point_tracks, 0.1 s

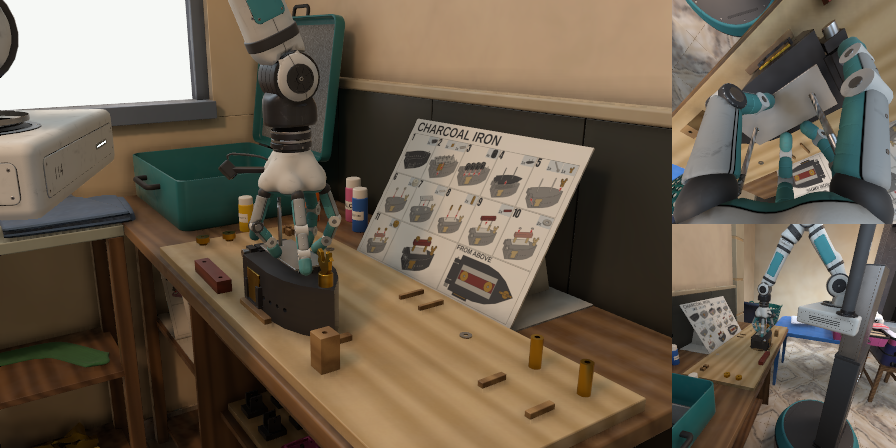R -62 33 959, 2 96 29, 87 -16 47, 47, tips 0 -31 145, 89 -29 145, 16 27 145, -16 27 145, -96 -31 143. Base. Camera 428, -1 -96 -29
0: (291.4, 167.5, 0.923)
1: (274.5, 248.4, 0.943)
2: (313.8, 240.7, 0.974)
3: (0.000, -0.031, 0.145)
4: (0.089, -0.029, 0.145)
5: (0.016, 0.027, 0.145)
6: (-0.016, 0.027, 0.145)
7: (-0.096, -0.031, 0.143)
base: (0.000, 0.000, 0.000)

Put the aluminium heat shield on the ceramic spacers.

0: (291.2, 167.2, 0.923)
1: (278.9, 247.3, 0.947)
2: (309.5, 241.3, 0.971)
3: (0.000, -0.018, 0.140)
4: (0.090, -0.029, 0.145)
5: (0.013, 0.017, 0.142)
6: (-0.013, 0.018, 0.142)
7: (-0.101, -0.033, 0.140)
